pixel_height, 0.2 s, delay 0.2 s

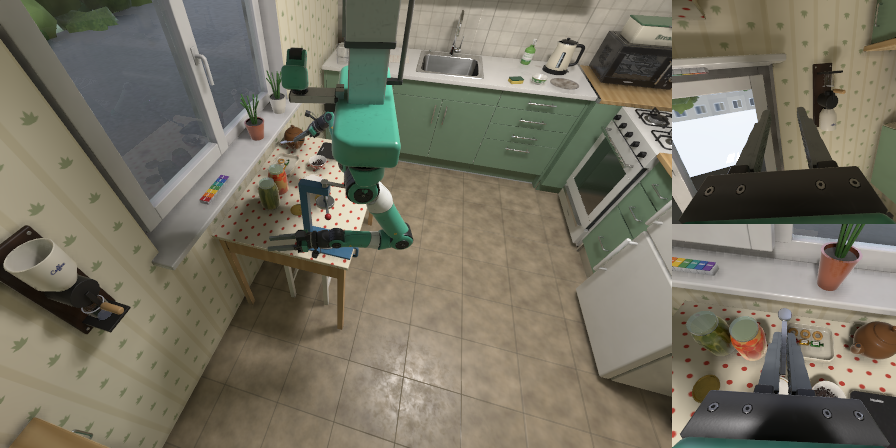R -213 890 1400, -79 59 14, 20 3 98, 8. L -242 888 695, -99 10 -2, 2 0 -100, 38. Base. Camera 1174, 0 75 67, 100 0 0

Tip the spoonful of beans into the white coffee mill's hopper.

R319151165498532488492 B500500500
